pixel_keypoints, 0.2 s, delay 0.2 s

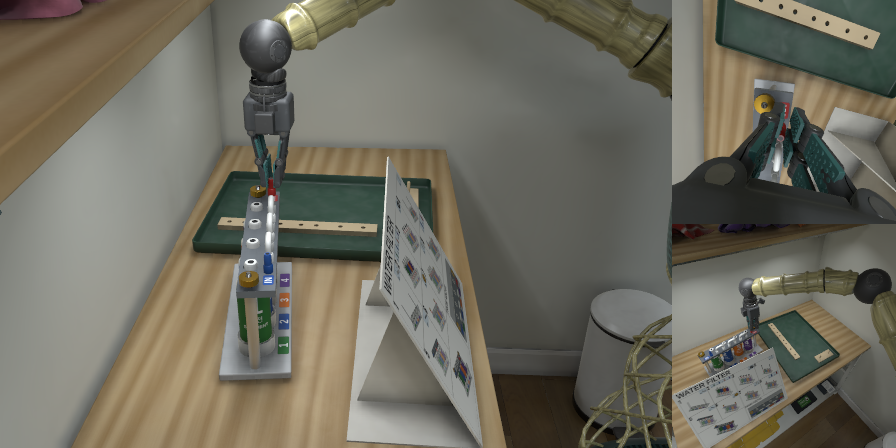R -115 -92 1282, 1 88 47, 99 5 -10, 10. Base. Camera 1557, 0 -88 -48

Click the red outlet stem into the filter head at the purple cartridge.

R434336499431430498442430499 B500500500
